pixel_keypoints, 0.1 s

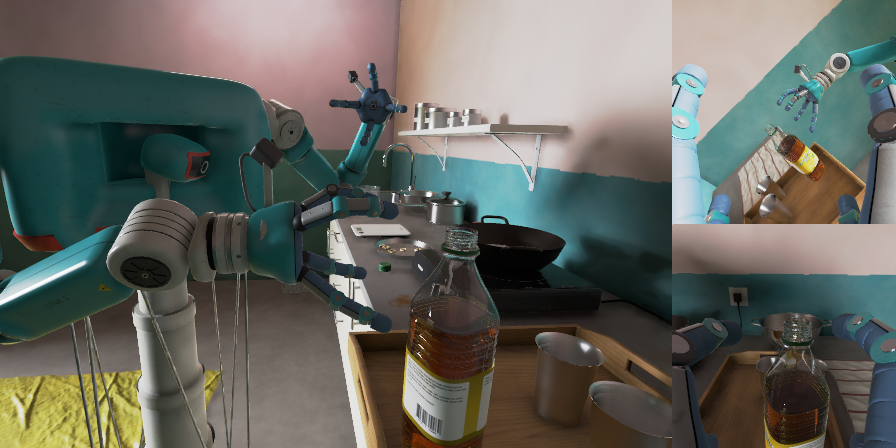R 40 16 351, 99 -2 10, 7 85 -52, 118, tips 0 -46 122, 51 0 123, 0 86 116, -86 0 116. L 65 -243 705, -26 31 -92, -96 -16 22, 126, tips 0 73 123, 73 0 123, 0 -73 123, -73 0 123. Camera 367, 2 -97 -24

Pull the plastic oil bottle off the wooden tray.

R424530500533444504551627497t500500500i501500500m500501500r499500500 L539324500
